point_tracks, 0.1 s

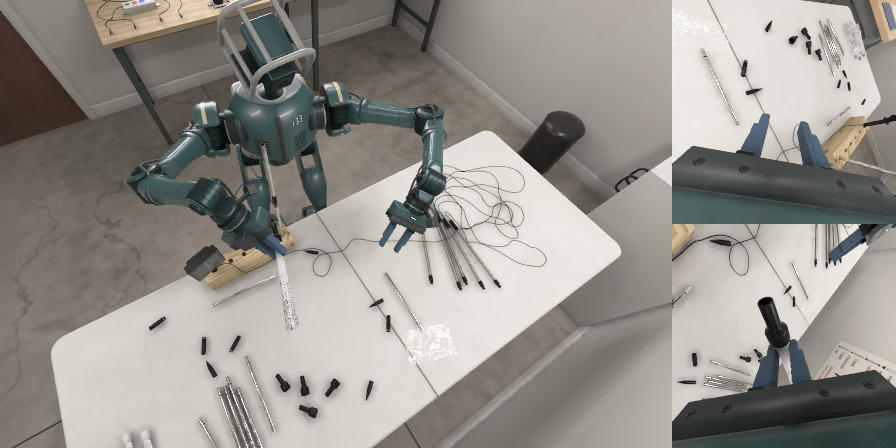R -137 66 748, 56 57 60, 83 -36 -43, 16. L 155 60 909, -45 81 37, -88 -36 -30, 40. Base. Camera 1770, 4 -49 -87
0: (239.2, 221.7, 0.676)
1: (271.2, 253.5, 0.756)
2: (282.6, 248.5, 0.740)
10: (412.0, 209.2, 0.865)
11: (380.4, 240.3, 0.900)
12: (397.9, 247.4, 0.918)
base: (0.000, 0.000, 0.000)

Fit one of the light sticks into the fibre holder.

0: (239.1, 221.6, 0.676)
1: (273.6, 252.4, 0.752)
2: (280.0, 249.6, 0.744)
10: (425.0, 215.3, 0.889)
11: (397.6, 247.2, 0.935)
12: (415.8, 252.2, 0.947)
